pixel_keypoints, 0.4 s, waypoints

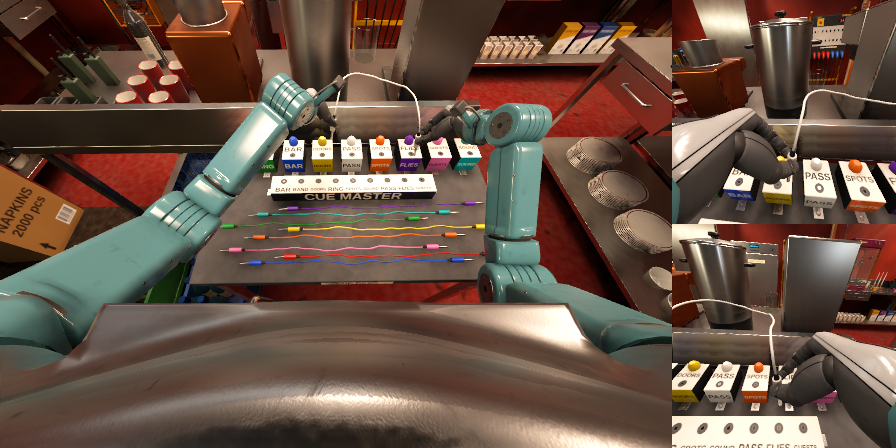R 216 -221 571, -56 20 80, 33 -83 44, 1, tips 15 36 124, 16 60 125, 7 44 66. L -12 -276 595, 54 15 83, 43 80 -43, 2, tips 15 -35 124, 16 -58 126, 6 -45 63. Base. Head 0 62. Camera 612, 0 -47 -88

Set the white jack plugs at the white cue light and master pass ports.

R611377624567406597569401590t500506498i501495498m500500500 L477338620507367595505363588t501488497i502512496m500500500 B500500500 E500499
